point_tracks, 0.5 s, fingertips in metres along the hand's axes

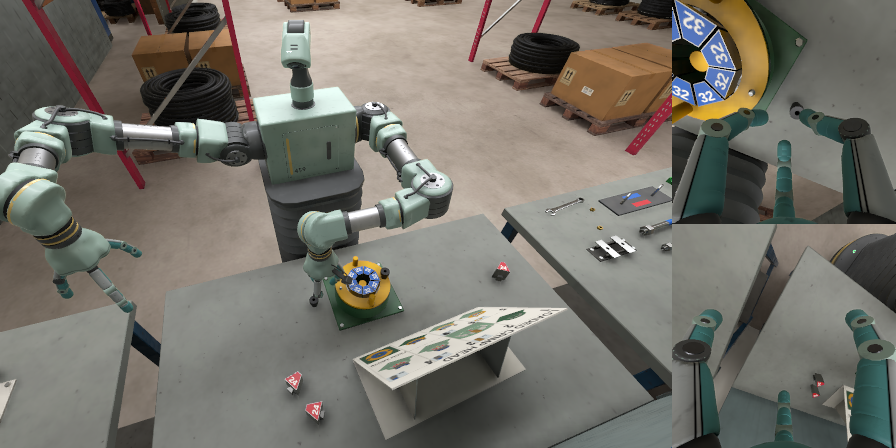R -480 125 638, 0 69 73, 95 -22 20, 142, tips 0 -82 147, 71 41 147, -71 41 147. L -38 173 859, 1 68 73, -20 72 -67, 41, tips 0 29 147, 24 -15 146, -25 -14 147. Base. Camera 1702, 0 -69 -73
0: (73.5, 246.3, 0.551)
1: (66.3, 291.9, 0.622)
2: (150.6, 272.1, 0.655)
3 thumb: (0.000, -0.082, 0.147)
4 index: (0.071, 0.041, 0.147)
5 middle: (-0.071, 0.041, 0.147)
10: (319.7, 258.6, 0.771)
11: (319.2, 292.8, 0.838)
12: (324.0, 274.5, 0.879)
13 thumb: (0.000, 0.029, 0.147)
14 index: (0.024, -0.015, 0.146)
15 middle: (-0.025, -0.014, 0.147)
base: (0.000, 0.000, 0.000)

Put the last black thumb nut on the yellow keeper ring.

0: (73.8, 246.2, 0.551)
1: (66.4, 291.9, 0.622)
2: (150.8, 272.1, 0.655)
10: (308.8, 269.9, 0.794)
11: (310.2, 302.5, 0.861)
12: (313.4, 283.8, 0.903)
14 index: (0.025, -0.015, 0.146)
